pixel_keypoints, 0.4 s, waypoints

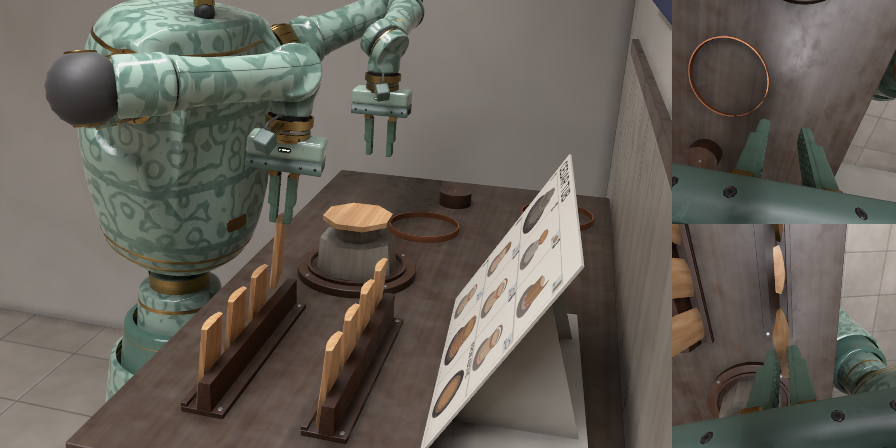R -82 -15 1182, -11 92 37, -99 -14 6, 11. L 87 -150 1577, -3 93 37, -96 -13 25, 30. Base. Camera 586, 2 -93 -36

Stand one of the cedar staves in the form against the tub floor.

R472330513473448512457448500 L545298500 B500500500
